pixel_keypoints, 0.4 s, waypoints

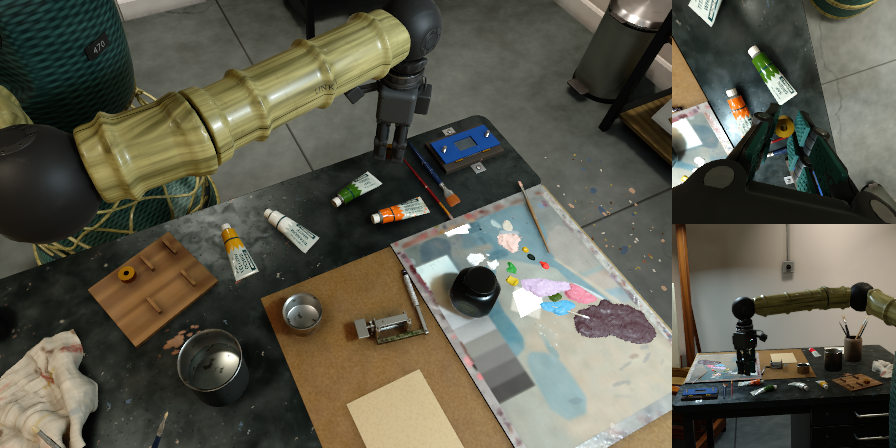R 92 -135 855, -2 56 83, 18 -82 55, 22. Base. Camera 1430, 1 -56 -83

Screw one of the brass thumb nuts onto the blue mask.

R603285538593375537589355531 B500500500
